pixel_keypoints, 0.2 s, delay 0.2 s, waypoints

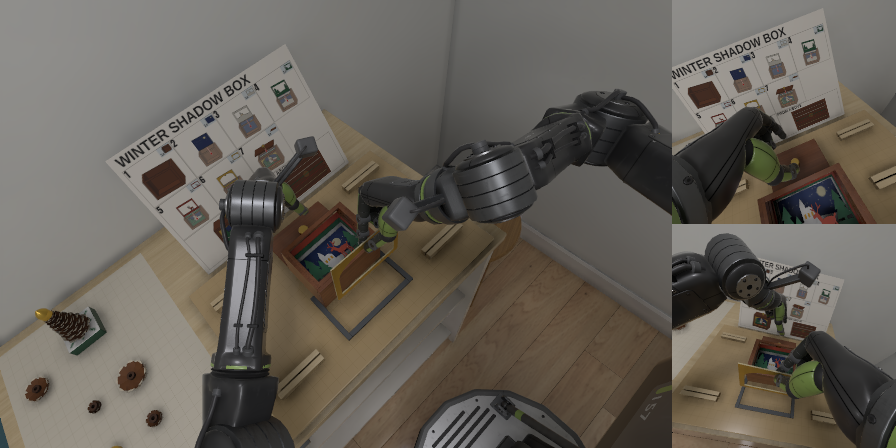R 45 24 565, -23 68 70, -53 -69 49, 0, tips 15 39 124, 17 50 125, 7 45 63, -10 42 56, -22 41 51. L -80 -44 714, 41 26 87, 65 59 -48, 28, tips 15 -17 125, 15 -76 126, 6 -43 74, -10 -40 66, -21 -39 60. Base. Camera 728, -15 -52 -84

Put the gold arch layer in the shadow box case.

R557429500533530500525516500t502511497i502489495m500500500r500502500l501500500 L417428500474488479439440520t500527499i507472499m499449551r500500499l500500500 B500500500
